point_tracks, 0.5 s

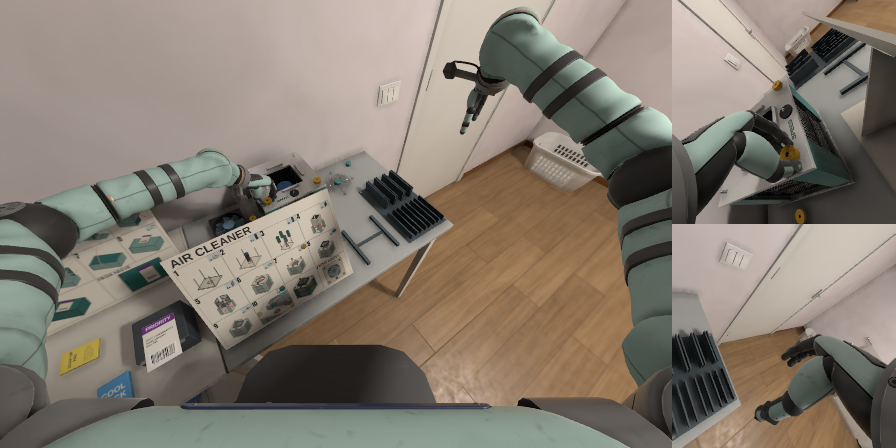R 322 -249 567, 0 63 77, 54 -65 53, 69, tips 12 -2 104, 18 80 105, 3 80 105. L -207 -70 702, -1 61 79, -64 60 -48, 17, tips 14 -24 104, 18 -54 105, 3 -54 105. Base. Head 0 52. Camera 705, 0 -61 -79
0: (492.3, 63.9, 0.474)
1: (462.0, 128.9, 0.543)
2: (470.7, 113.8, 0.590)
3: (0.012, -0.002, 0.104)
4: (0.018, 0.080, 0.105)
5: (0.003, 0.080, 0.105)
10: (256.4, 168.0, 0.607)
11: (261.7, 203.2, 0.693)
12: (271.3, 196.4, 0.710)
13: (0.014, -0.024, 0.104)
14: (0.018, -0.054, 0.105)
15: (0.003, -0.054, 0.105)
base: (0.000, 0.000, 0.000)
head: (-0.001, 0.899)

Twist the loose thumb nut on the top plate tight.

0: (492.3, 63.9, 0.474)
1: (462.0, 128.9, 0.543)
2: (470.7, 113.8, 0.591)
10: (255.8, 168.2, 0.608)
11: (262.8, 199.7, 0.703)
12: (270.1, 199.6, 0.703)
13: (0.014, -0.041, 0.098)
14: (0.018, -0.043, 0.101)
15: (0.003, -0.048, 0.103)
head: (-0.001, 0.897)
